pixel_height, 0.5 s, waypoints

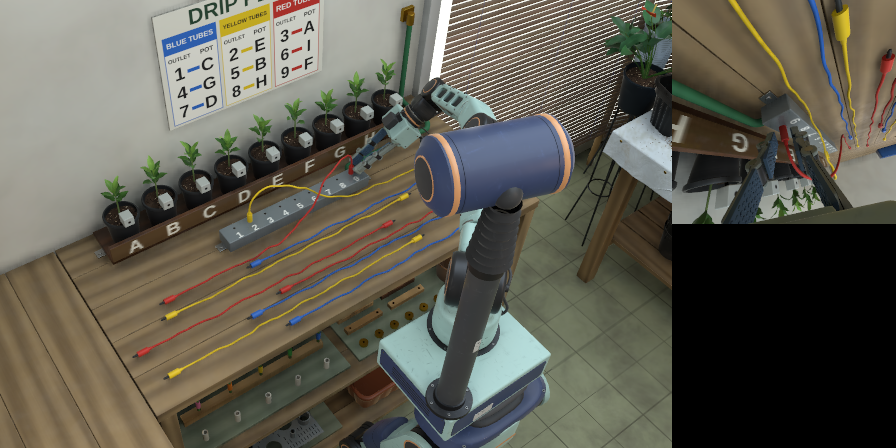R 116 1414 1535, -69 70 -19, 25 -1 -97, 25. Base. Camera 1486, 3 73 68, 100 -4 0

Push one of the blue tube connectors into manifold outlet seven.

R379148110513494474500 B500500500
